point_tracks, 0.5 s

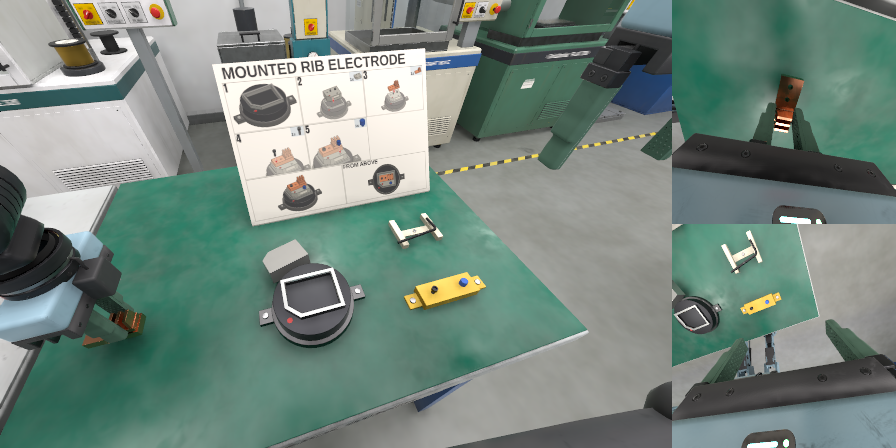R 268 -73 248, -1 69 72, 99 -10 11, 110. L -296 133 346, 0 69 72, -28 -69 66, 24. Base. Head -8 46. Camera 394, 0 -69 -72
0: (758.3, -22.7, 0.162)
1: (549.7, 153.0, 0.242)
2: (666.5, 143.4, 0.255)
10: (43.1, 272.0, 0.259)
11: (121.0, 306.3, 0.360)
12: (111.8, 336.8, 0.331)
base: (0.000, 0.000, 0.000)
head: (-0.148, 0.805)

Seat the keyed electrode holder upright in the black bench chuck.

0: (759.1, -23.1, 0.161)
1: (550.1, 152.9, 0.241)
2: (667.0, 143.2, 0.255)
10: (55.4, 282.9, 0.274)
11: (124.6, 320.5, 0.367)
12: (120.8, 334.1, 0.354)
